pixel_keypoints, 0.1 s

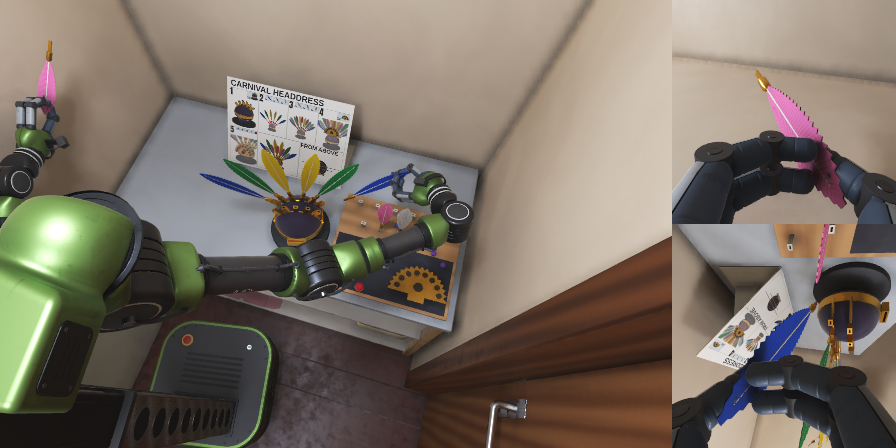R 154 -109 1084, -65 -18 73, -40 91 -13, 0, tips 0 -25 146, 12 -16 124, -12 -16 124. L -715 -311 967, 6 -100 5, 3 5 100, 0, tips 0 22 146, 12 13 123, -12 14 121. Base. Camera 2022, 0 -42 -91

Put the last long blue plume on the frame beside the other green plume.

R587449506550432495546446493t500512497i500497499m500496498 L201380500209310504201303496t500487496i500502499m500503499 B500500500
